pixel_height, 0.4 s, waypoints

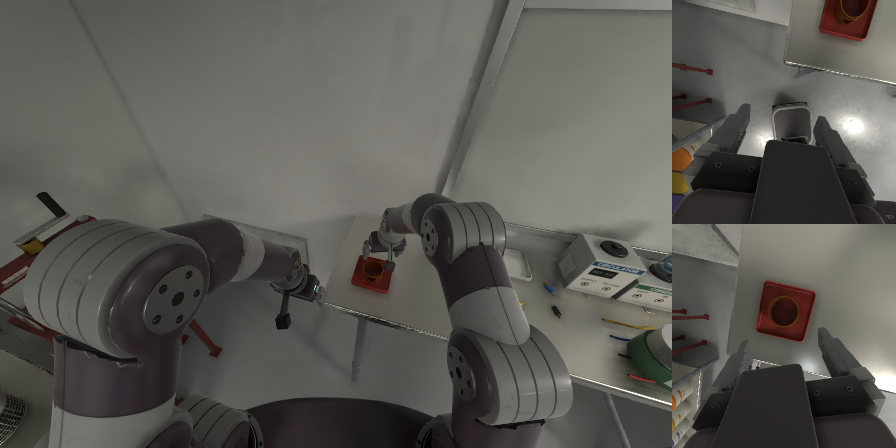R 145 633 535, -3 94 33, 100 0 9, 92. L -82 585 353, 9 96 27, 95 -1 -31, 92. Base. Camera 817, 0 68 73, 100 0 0

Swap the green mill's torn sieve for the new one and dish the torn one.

R380252188499500500500 L303294232 B500500500
